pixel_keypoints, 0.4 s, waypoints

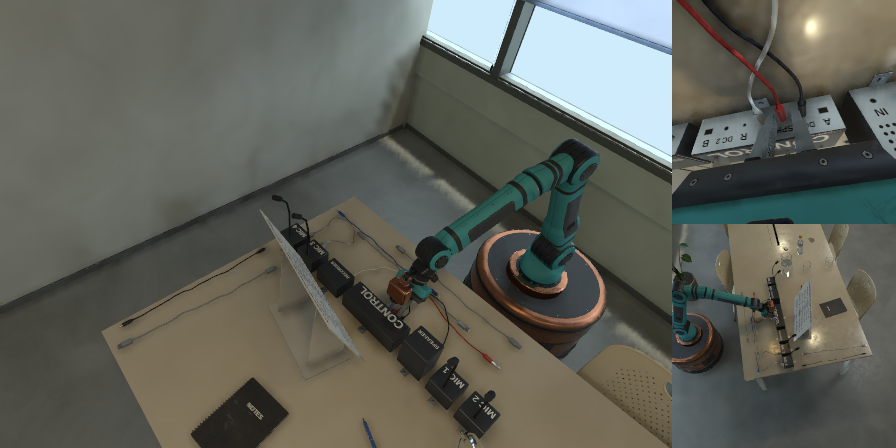R 196 273 1340, -43 83 36, 67 56 -49, 22. Base. Camera 1929, 7 -70 -71

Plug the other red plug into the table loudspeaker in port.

R595574477576622462589630469 B500500500
